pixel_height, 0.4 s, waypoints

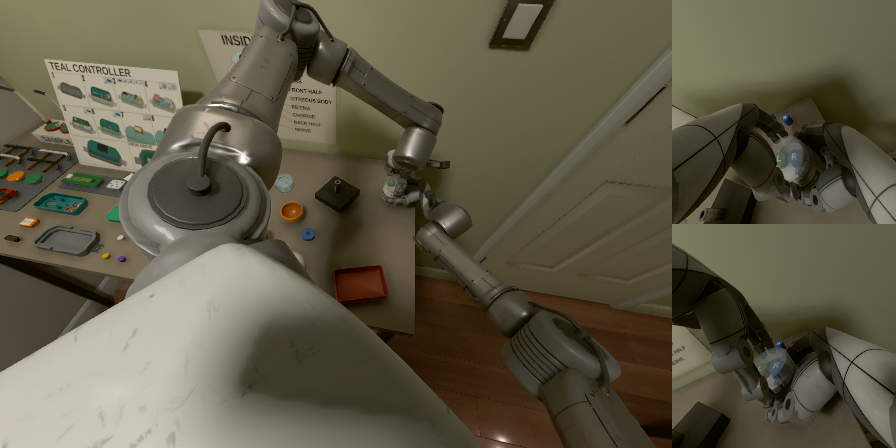R 196 597 565, -75 47 46, 52 1 85, 64, tips 12 8 134, 26 87 135, 7 88 135, -11 47 60. L 191 556 564, -1 100 0, -2 0 -100, 73, tips 11 -7 134, 26 -95 136, 7 -96 135, -11 -43 71. Base. Head 50 54. Camera 624, 0 81 58, 100 0 0

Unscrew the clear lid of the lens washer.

R394190026500501499486t504549488i498475495m498475493r500500500 L395181068499593499495t501496500i500503500m500504500r500500500 B500499500
